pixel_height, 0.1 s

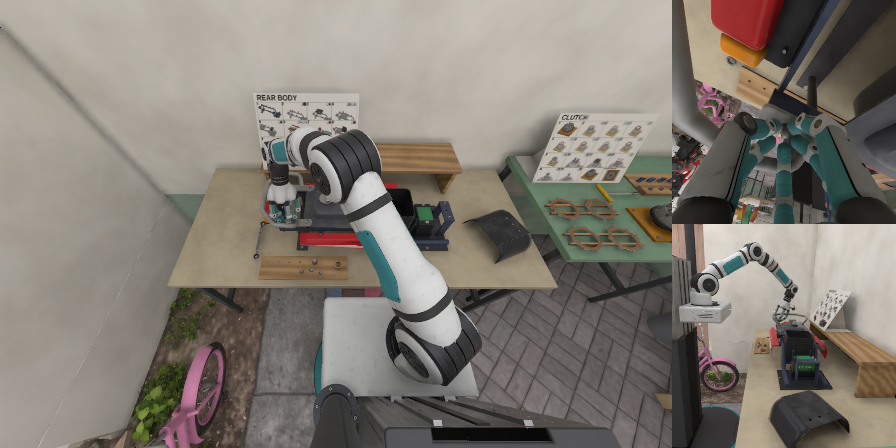R -189 705 479, 0 93 -38, 90 -17 -41, 20, tips 0 -19 146, 19 -5 147, 10 15 147, -10 14 146, -17 -5 146. Base. Head 0 57. Camera 906, 0 84 54, 100 0 0

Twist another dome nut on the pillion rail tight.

R285218201500452520502t500500500i500500500m500500500r497503502l499500500 B500500500
